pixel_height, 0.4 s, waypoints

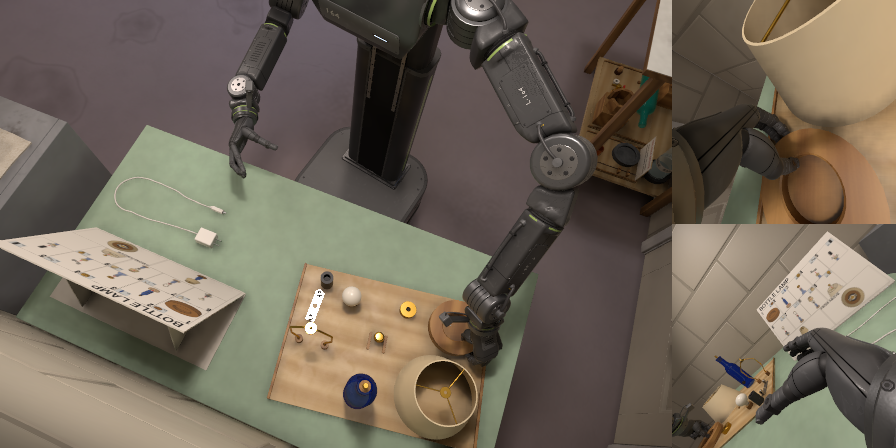R -163 984 580, 68 3 -73, -73 -1 -68, 81, tips 13 -9 104, 18 87 105, 3 88 105, -10 88 102, -24 86 87. L 321 1095 165, -9 98 19, -39 -21 90, 24, tips 12 -22 104, 20 -58 105, 5 -59 105, -8 -33 50, -18 -33 44. Base. Camera 1126, 2 92 39, 100 -2 0

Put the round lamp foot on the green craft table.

Rt500500501i500500500m500502500r500500500l500500500 L469344050500499500485t503476492i498513497m500509497r500499498l500498498 B500500500
